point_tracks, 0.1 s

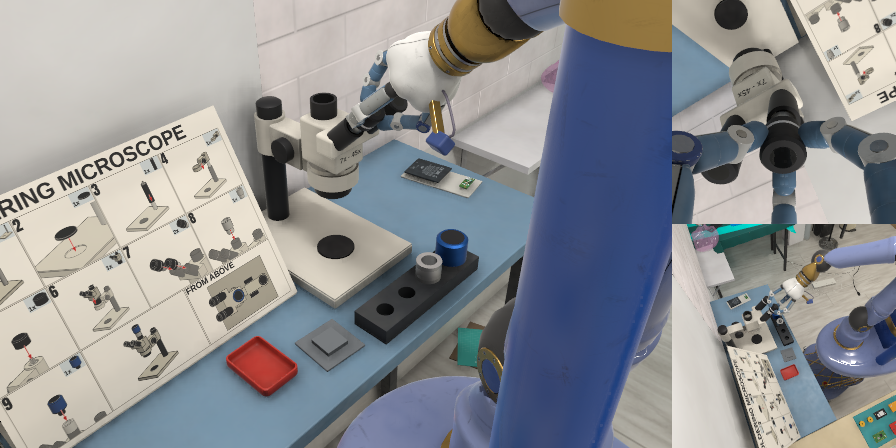R 43 -139 822, -51 28 81, -79 -52 -31, 25, tips 0 -21 144, 17 10 145, -17 10 144. Base. Camera 678, -2 -81 -59
0: (430.7, 64.6, 0.724)
1: (383.9, 121.0, 0.829)
2: (355.8, 100.2, 0.815)
3: (0.000, -0.021, 0.144)
4: (0.017, 0.010, 0.145)
5: (-0.017, 0.010, 0.144)
base: (0.000, 0.000, 0.000)

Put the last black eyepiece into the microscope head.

0: (423.0, 70.7, 0.735)
1: (373.2, 122.3, 0.837)
2: (354.5, 108.5, 0.828)
3: (0.000, 0.004, 0.130)
4: (-0.015, -0.009, 0.119)
5: (0.014, -0.008, 0.121)
